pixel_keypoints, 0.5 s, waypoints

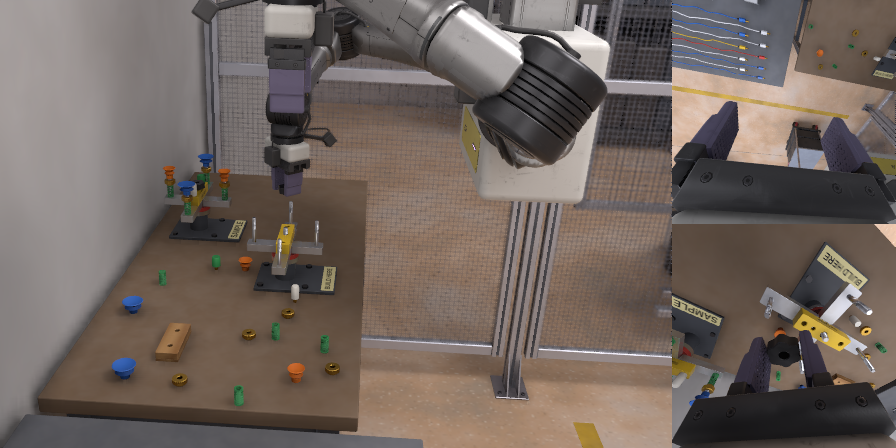R -106 -81 1563, -4 91 40, 62 34 -71, 35. L -54 -160 873, -4 92 40, 4 -40 92, 94. Base. Camera 1592, 4 -92 -40

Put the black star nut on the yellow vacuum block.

R450404467445485458453488476 L456148500
